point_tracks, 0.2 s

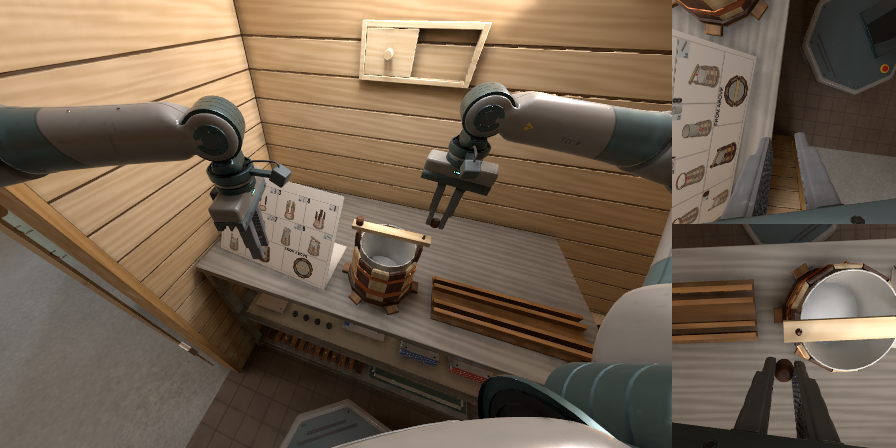R 249 -8 556, 0 70 71, -87 -35 35, 19. L -167 52 494, 0 71 70, -5 70 -71, 26. Base. Camera 1506, 0 -71 -71
0: (453.2, 179.3, 0.471)
1: (443.4, 222.7, 0.549)
2: (427.1, 217.1, 0.563)
10: (243.7, 204.6, 0.410)
11: (256.1, 254.9, 0.477)
12: (262.1, 238.6, 0.510)
base: (0.000, 0.000, 0.000)

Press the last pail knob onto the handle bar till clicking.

0: (447.0, 181.1, 0.440)
1: (433.4, 225.5, 0.522)
2: (424.7, 222.6, 0.528)
10: (243.7, 204.6, 0.410)
11: (256.1, 254.9, 0.478)
12: (262.1, 238.6, 0.511)
